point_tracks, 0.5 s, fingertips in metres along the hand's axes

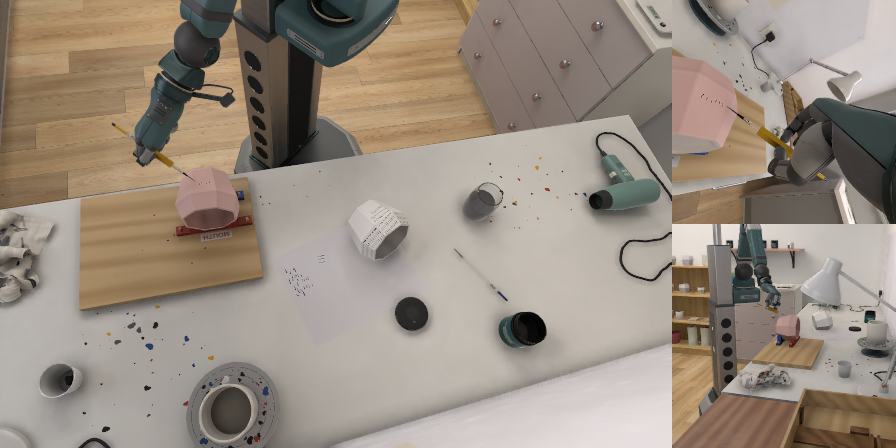R -364 -135 774, -49 39 78, -32 75 -58, 3, tips 18 31 106, 19 55 108, 6 42 69. Base. Camera 891, 12 -39 -91
0: (159.3, 118.3, 0.681)
1: (153.9, 150.8, 0.781)
2: (147.0, 158.4, 0.768)
3 thumb: (0.018, 0.031, 0.106)
4 index: (0.019, 0.055, 0.108)
5 middle: (0.006, 0.042, 0.069)
base: (0.000, 0.000, 0.000)

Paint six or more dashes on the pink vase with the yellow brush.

0: (158.1, 122.3, 0.686)
1: (152.8, 154.5, 0.785)
2: (146.4, 161.6, 0.773)
3 thumb: (0.018, 0.032, 0.106)
4 index: (0.019, 0.053, 0.106)
